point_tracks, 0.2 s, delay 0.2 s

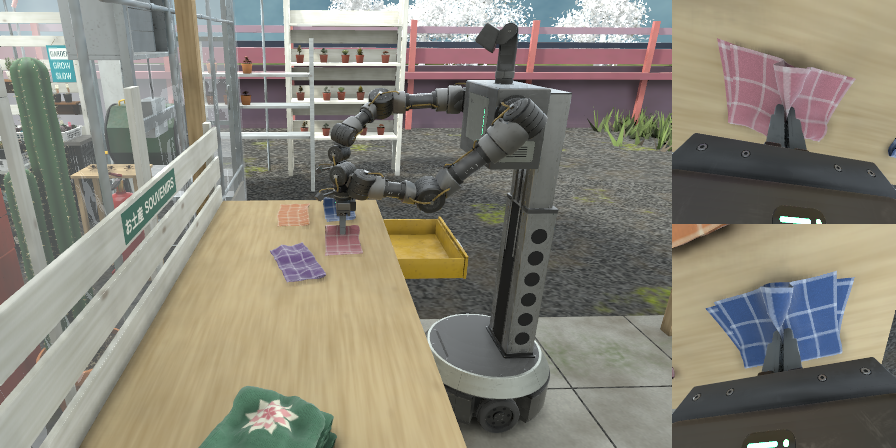R 12 -95 2029, -1 93 36, -4 -36 93, 2. L 23 23 1717, -1 93 36, -4 -36 93, 2. Base. Camera 1486, 0 -93 -36
0: (338.2, 173.0, 1.985)
1: (338.1, 201.4, 2.018)
2: (337.8, 199.7, 2.039)
10: (341.9, 197.4, 1.674)
11: (341.4, 228.3, 1.727)
12: (341.7, 230.6, 1.706)
base: (0.000, 0.000, 0.000)

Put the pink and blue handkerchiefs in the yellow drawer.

0: (338.1, 168.5, 1.979)
1: (338.0, 197.0, 2.013)
2: (337.8, 195.5, 2.031)
10: (341.9, 192.3, 1.667)
11: (341.4, 223.6, 1.719)
12: (341.7, 225.6, 1.701)
